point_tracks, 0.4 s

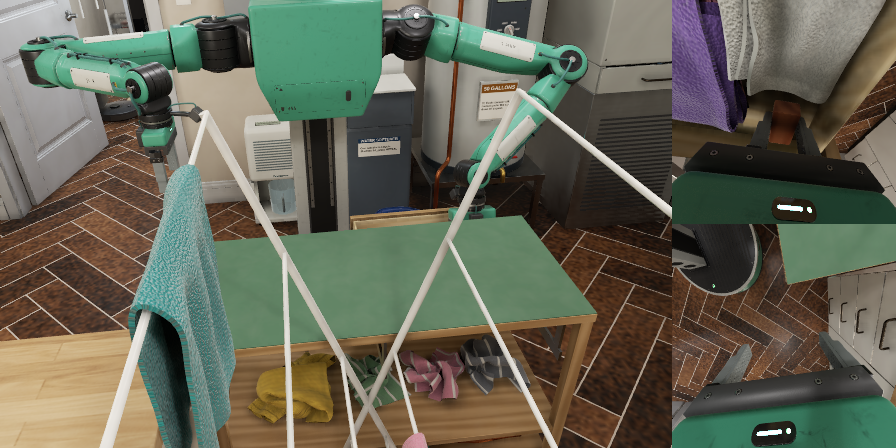R -371 -107 1194, 3 85 53, 8 52 -85, 100. L 356 76 1406, 7 97 24, 100 -8 5, 34. Base. Camera 1531, -4 -85 -53
0: (156.8, 123.4, 1.131)
1: (172.6, 163.0, 1.245)
2: (162.8, 187.3, 1.143)
10: (470.8, 207.4, 1.378)
11: (481.1, 251.3, 1.408)
12: (460.9, 253.0, 1.405)
base: (0.000, 0.000, 0.000)

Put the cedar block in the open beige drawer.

0: (156.7, 123.4, 1.131)
1: (172.6, 163.0, 1.245)
2: (162.8, 187.3, 1.143)
10: (470.6, 212.2, 1.382)
11: (478.7, 256.1, 1.412)
12: (462.9, 257.4, 1.410)
